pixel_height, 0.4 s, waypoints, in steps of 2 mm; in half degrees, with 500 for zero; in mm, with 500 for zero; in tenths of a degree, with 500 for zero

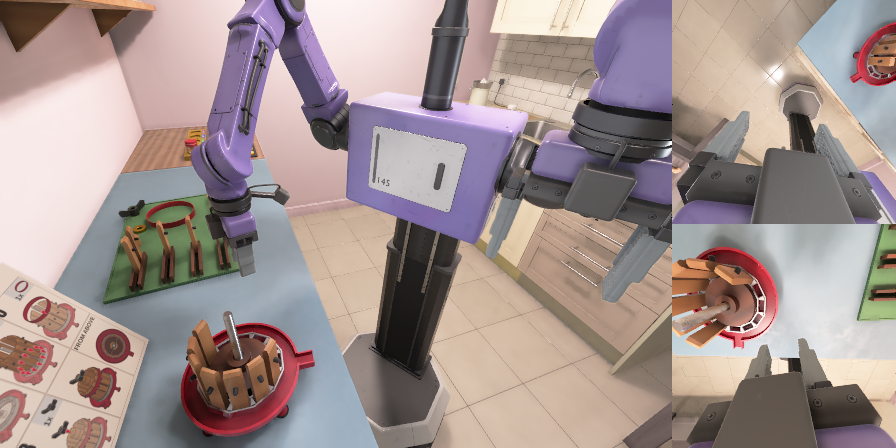R -175 397 453, 0 100 0, -52 1 85, 40. L 224 201 235, 0 100 0, -81 0 58, 94. Base. Camera 1468, 1 56 83, 100 -2 0

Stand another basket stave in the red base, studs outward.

R232232531501556500500 L549261633500500500500 B500500500
